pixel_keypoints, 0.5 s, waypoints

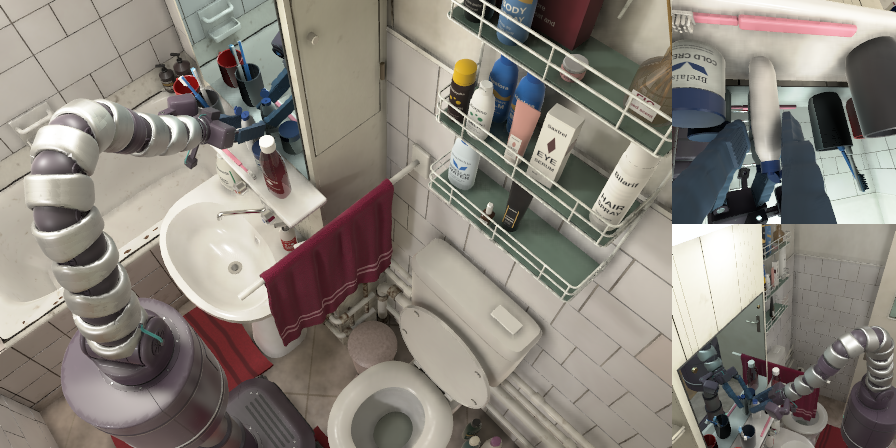R -239 -268 1552, 44 -26 86, -86 -40 32, 43. Camera 1269, -7 -51 -86

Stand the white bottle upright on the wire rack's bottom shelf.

R380354500412348504405344496
